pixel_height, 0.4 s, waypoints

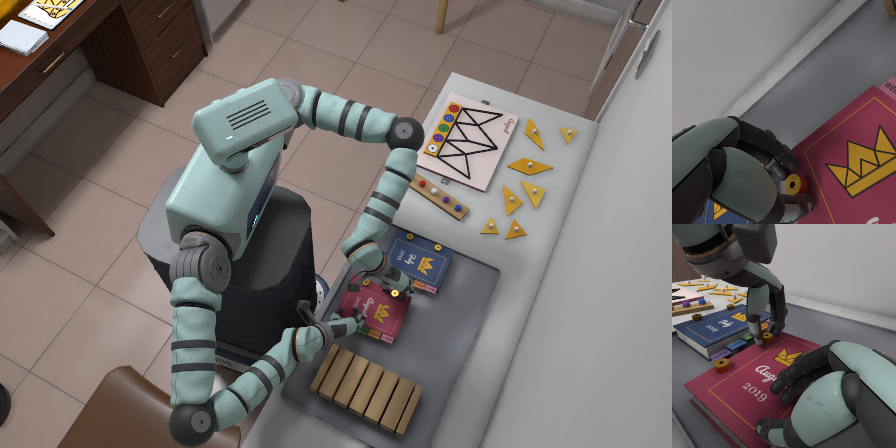R 6 1390 542, 8 71 70, 99 -1 -11, 23, tips 13 22 104, 20 57 105, 5 57 105. L 127 1390 592, 0 100 0, -97 0 24, 23, tips 13 -21 105, 20 -56 105, 5 -58 106. Base. Camera 1438, -1 87 50, 100 2 0

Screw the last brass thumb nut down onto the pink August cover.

R347312044500500501502t500500500i500500500m498504503 L394292049499501500477t500492500i500508501m500509500 B500500500
